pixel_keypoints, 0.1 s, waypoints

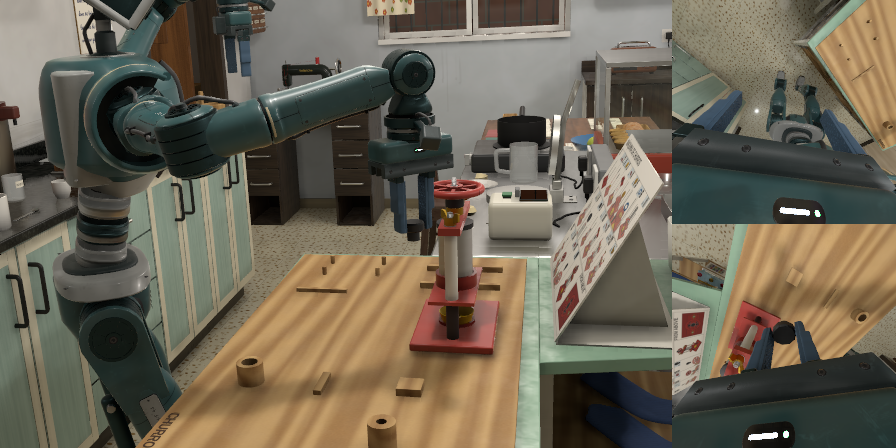R 109 -3 1162, 6 96 27, -89 17 -42, 30. L -211 -336 1787, 6 96 27, 35 23 -91, 110. Base. Camera 1442, -6 -96 -27

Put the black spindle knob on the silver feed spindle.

R585336529596455531579463527 L398183500 B500500500
